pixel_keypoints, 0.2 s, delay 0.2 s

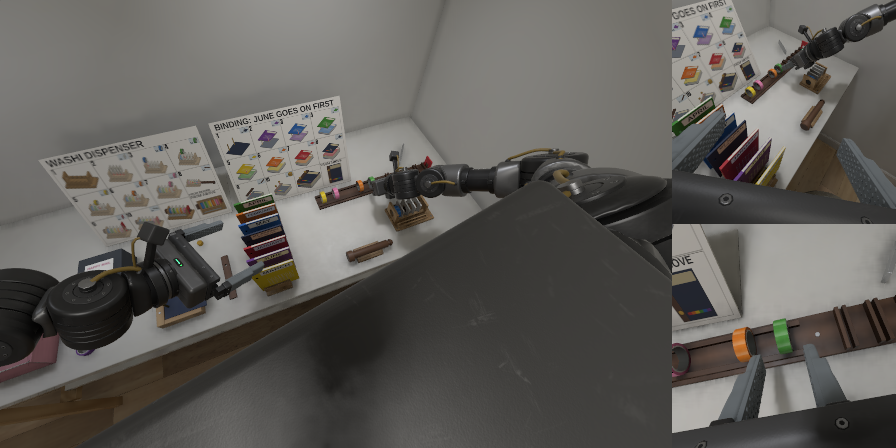R 148 -142 926, -23 -16 96, 93 -31 17, 38. L -187 43 489, 55 -30 78, 74 62 -28, 110. Base. Camera 1605, 0 -49 -87

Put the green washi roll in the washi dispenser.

R555440503 L333578499 B500500500
